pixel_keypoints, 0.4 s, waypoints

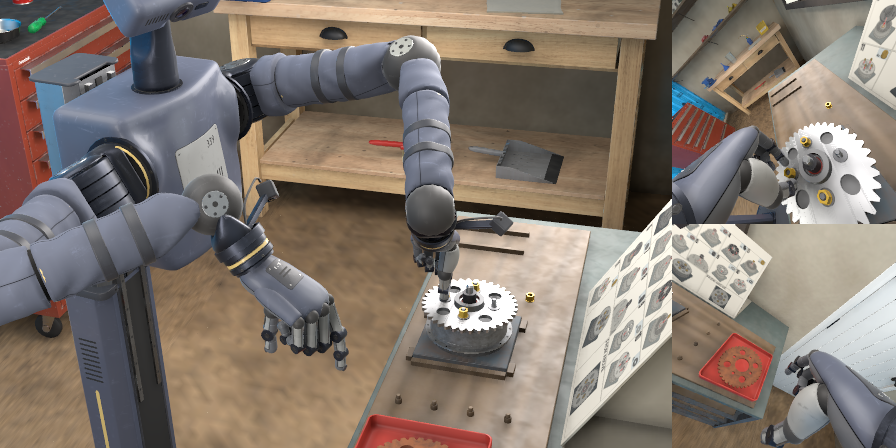R -38 159 1229, 4 88 48, 91 17 -39, 56, tips 15 -1 125, 15 95 126, 6 44 74, -10 40 65, -22 39 59. L 176 102 1589, 4 88 48, -18 48 -86, 10, tips 15 -29 124, 16 -64 125, 6 -44 74, -10 -40 66, -21 -39 59. Base. Camera 1826, -4 -88 -48

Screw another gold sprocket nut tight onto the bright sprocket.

R461566500439679501496700499i500500500m500500499r500500500l501499499 L609494499608600498607583500t500500500i500500500m500500500r500501499l500500500 B500500500
